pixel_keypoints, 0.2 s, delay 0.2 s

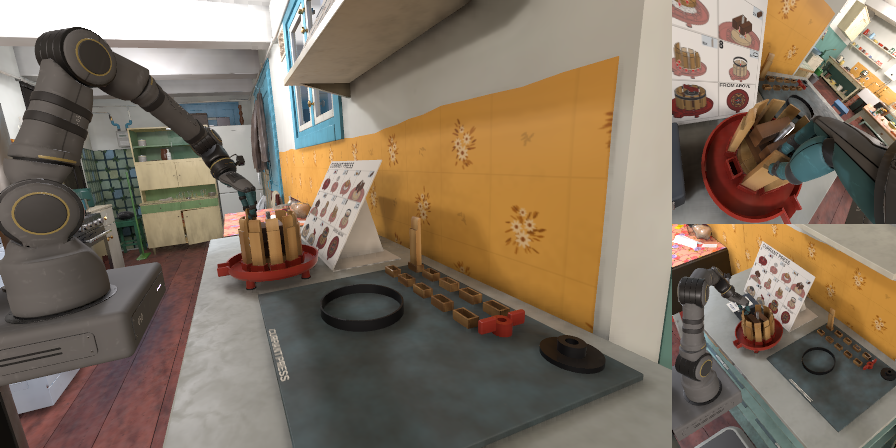R -218 -28 832, 17 92 34, 71 12 -69, 4, tips 12 30 105, 18 44 106, 3 48 105. Base. Camera 282, -8 -98 -20

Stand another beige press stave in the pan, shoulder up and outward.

R402417498414485496417486502t504515495i499495497m500496498 B500500500
